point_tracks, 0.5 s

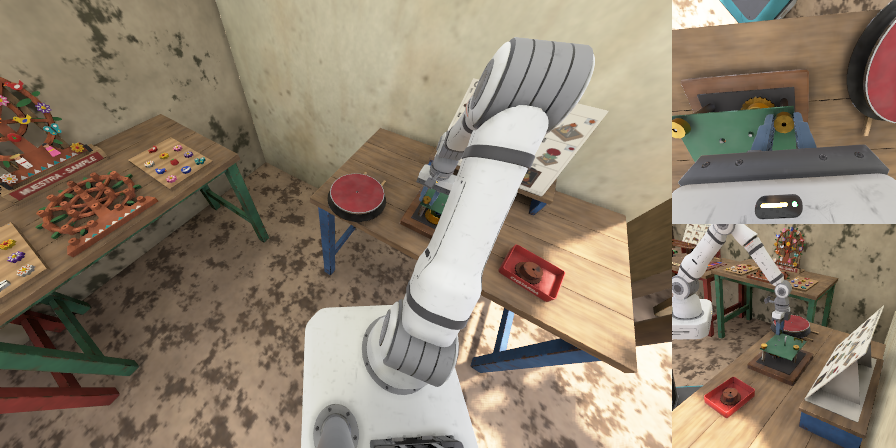R 328 -89 819, 0 58 81, -83 -45 33, 26. Base. Camera 741, 0 -58 -81
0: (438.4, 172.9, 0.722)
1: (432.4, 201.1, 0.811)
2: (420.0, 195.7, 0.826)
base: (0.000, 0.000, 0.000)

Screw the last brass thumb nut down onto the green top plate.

0: (437.9, 173.5, 0.723)
1: (431.7, 203.9, 0.806)
2: (419.9, 194.2, 0.834)
